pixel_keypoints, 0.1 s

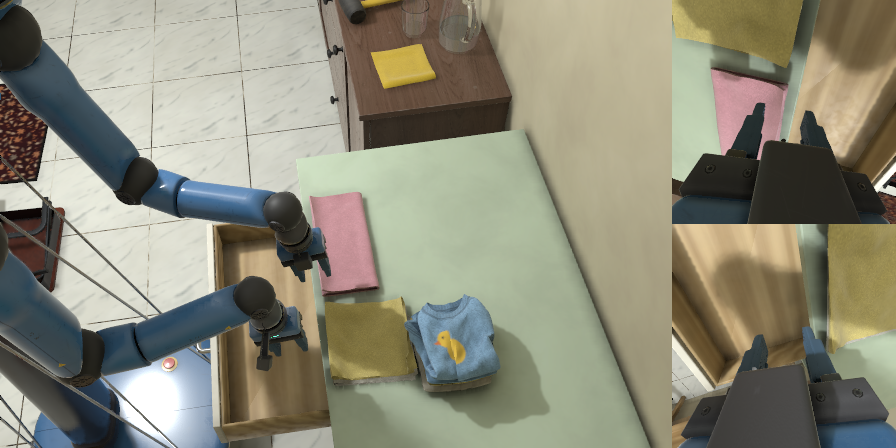R -93 248 1441, 23 52 82, 97 -21 -14, 46. L -47 102 1528, 24 56 79, -96 22 14, 47. Base. Camera 2172, -5 -58 -81

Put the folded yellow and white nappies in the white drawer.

R457654492459694493489686492 L470544491471594491500584491 B500500500
